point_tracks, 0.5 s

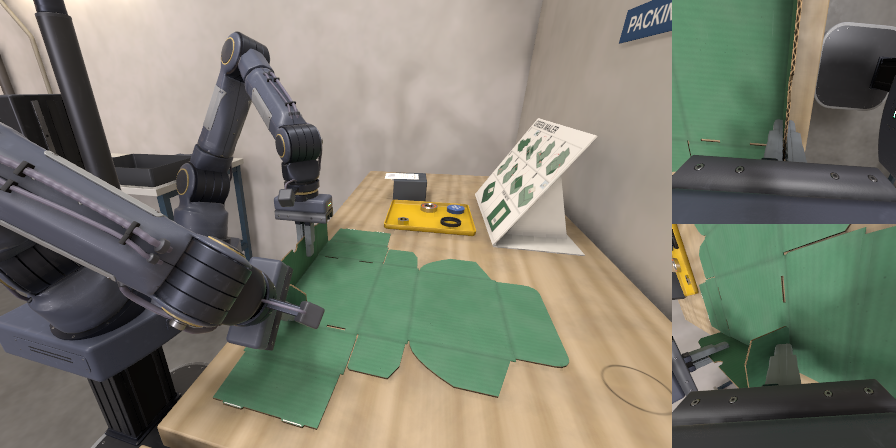R -77 142 511, 22 39 89, -20 92 -35, 0. L -62 55 688, 4 93 38, -95 -8 29, 3. Base. Camera 359, -2 -92 -38
0: (252.7, 298.5, 0.404)
1: (288.2, 305.6, 0.515)
2: (285.1, 318.3, 0.508)
10: (301.8, 195.0, 0.643)
11: (301.1, 247.9, 0.692)
12: (311.0, 249.0, 0.685)
base: (0.000, 0.000, 0.000)

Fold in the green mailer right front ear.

0: (276.0, 287.2, 0.407)
1: (306.7, 296.7, 0.517)
2: (303.9, 309.2, 0.510)
10: (301.8, 197.1, 0.645)
11: (299.9, 249.4, 0.695)
12: (310.7, 250.8, 0.688)
